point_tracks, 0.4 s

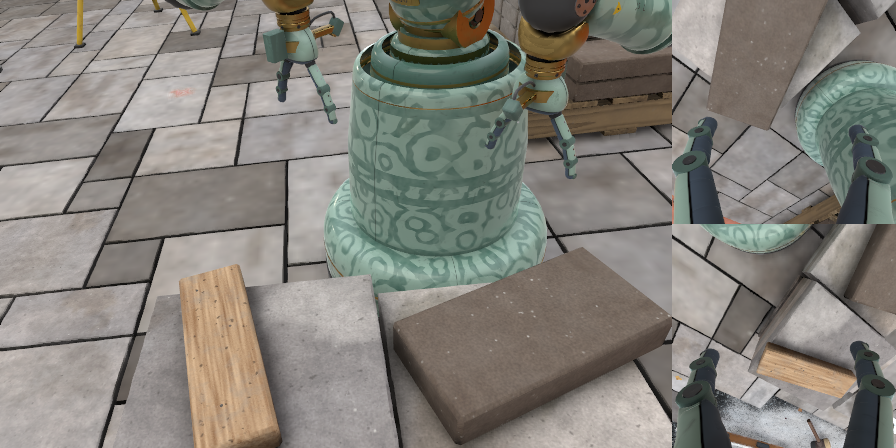R -38 -148 627, 9 77 63, 68 41 -61, 83, tips 0 -50 96, 0 49 97. L 217 -77 564, 9 77 63, -68 -41 61, 83, tips 0 50 96, 0 -49 97. Camera 829, -8 -78 -62
0: (290.4, 3.9, 0.551)
1: (279.6, 93.9, 0.658)
2: (332.7, 116.0, 0.595)
3: (0.000, -0.050, 0.096)
4: (0.000, 0.049, 0.097)
10: (546.5, 49.0, 0.489)
11: (488.4, 140.3, 0.595)
12: (572.3, 170.7, 0.533)
13: (0.000, 0.050, 0.096)
14: (0.000, -0.049, 0.097)

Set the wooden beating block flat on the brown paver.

0: (292.7, 13.8, 0.559)
1: (280.7, 101.5, 0.665)
2: (333.4, 124.3, 0.602)
10: (544.0, 64.7, 0.496)
11: (487.0, 151.2, 0.604)
12: (569.4, 183.0, 0.542)
